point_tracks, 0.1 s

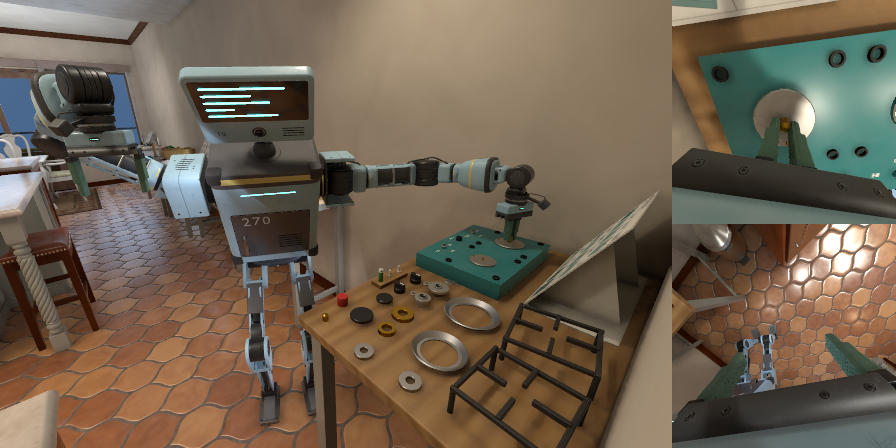R -489 -79 663, 2 94 35, -98 10 -19, 110. L 596 43 1026, 3 94 33, -94 14 -30, 14. Base. Camera 1343, -2 -94 -35
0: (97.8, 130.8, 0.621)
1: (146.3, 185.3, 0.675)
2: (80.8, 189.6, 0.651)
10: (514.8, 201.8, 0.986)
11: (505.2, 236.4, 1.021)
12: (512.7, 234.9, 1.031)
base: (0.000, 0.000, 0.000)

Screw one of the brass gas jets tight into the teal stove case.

0: (97.7, 130.8, 0.621)
1: (146.3, 185.3, 0.675)
2: (80.8, 189.6, 0.651)
10: (514.5, 202.4, 0.987)
11: (506.2, 236.5, 1.025)
12: (510.7, 235.6, 1.031)
